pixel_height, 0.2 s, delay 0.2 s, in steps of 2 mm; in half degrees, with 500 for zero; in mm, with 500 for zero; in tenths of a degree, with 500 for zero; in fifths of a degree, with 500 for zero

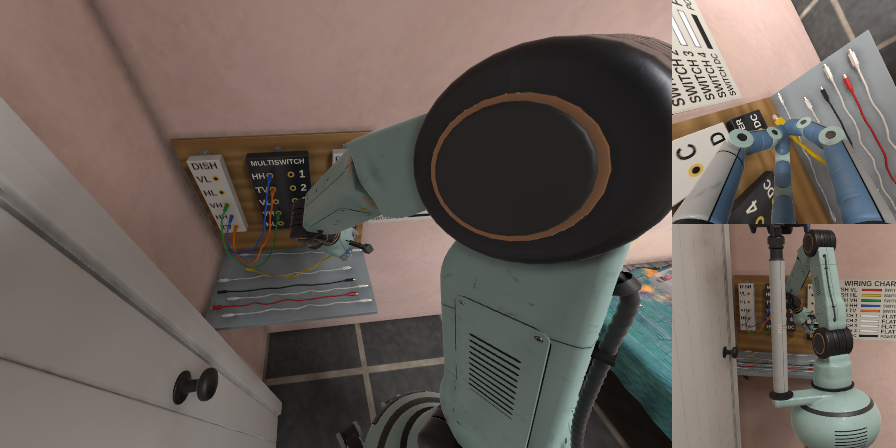R 34 499 437, 33 81 48, -75 53 -39, 0, tips 0 -1 143, 9 3 145, -9 3 146. Base. Head -25 43. Camera 1544, 0 69 73, 100 0 0

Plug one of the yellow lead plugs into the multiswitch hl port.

R337238522501477527537t500522482i466482469m535482467
